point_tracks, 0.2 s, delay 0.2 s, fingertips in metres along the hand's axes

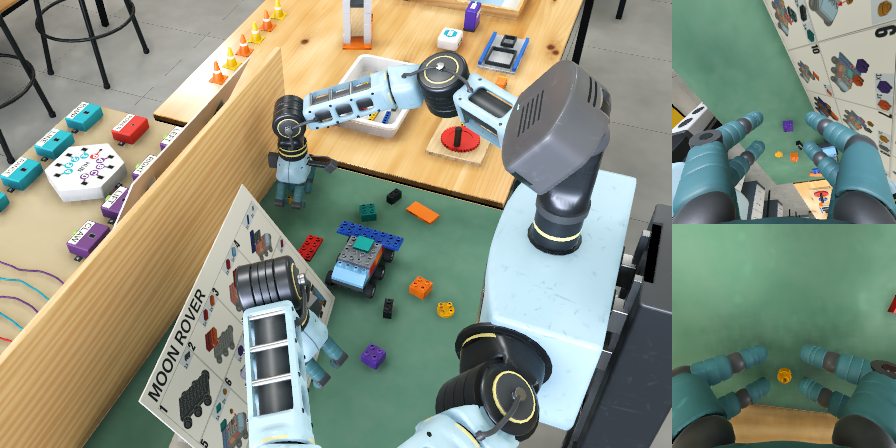R -83 -49 1565, 3 71 71, -23 69 -68, 27, tips 19 -22 109, 19 21 109, -19 21 109, -19 -21 109. L -36 195 1051, 20 54 82, -75 -46 48, 43, tips 19 30 131, 19 -29 131, -19 -30 131, -19 30 131. Base. Camera 1973, -3 -71 -71
0: (292.5, 156.9, 1.481)
1: (299.2, 192.8, 1.582)
2: (293.5, 207.6, 1.549)
3 thumb: (0.019, -0.022, 0.109)
4 index: (0.019, 0.021, 0.109)
5 middle: (-0.019, 0.021, 0.109)
6 ring: (-0.019, -0.021, 0.109)
10: (289.3, 322.6, 0.953)
11: (294.1, 346.6, 1.066)
12: (326.1, 370.6, 1.036)
13 thumb: (0.019, 0.030, 0.131)
14 index: (0.019, -0.029, 0.131)
15 middle: (-0.019, -0.030, 0.131)
16 ring: (-0.019, 0.030, 0.131)
base: (0.000, 0.000, 0.000)

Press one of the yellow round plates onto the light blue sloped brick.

0: (292.7, 159.4, 1.485)
1: (299.3, 195.0, 1.586)
2: (293.6, 209.8, 1.554)
3 thumb: (0.019, -0.022, 0.110)
4 index: (0.019, 0.022, 0.109)
5 middle: (-0.019, 0.022, 0.109)
6 ring: (-0.019, -0.022, 0.109)
10: (289.5, 322.7, 0.953)
11: (294.1, 346.6, 1.066)
12: (326.3, 370.8, 1.036)
15 middle: (-0.019, -0.029, 0.131)
16 ring: (-0.019, 0.031, 0.131)
